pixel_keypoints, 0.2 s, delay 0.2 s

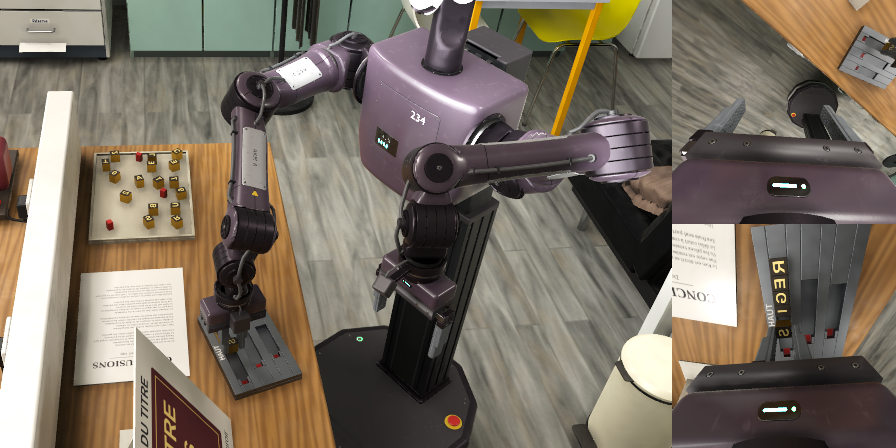R -195 225 1504, -10 76 64, 89 -23 40, 21. L 110 158 1240, -10 76 64, -67 -53 52, 110. Base. Camera 2029, 10 -76 -64

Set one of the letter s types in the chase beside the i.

R396619509391686511400682506 L582566500 B500500500
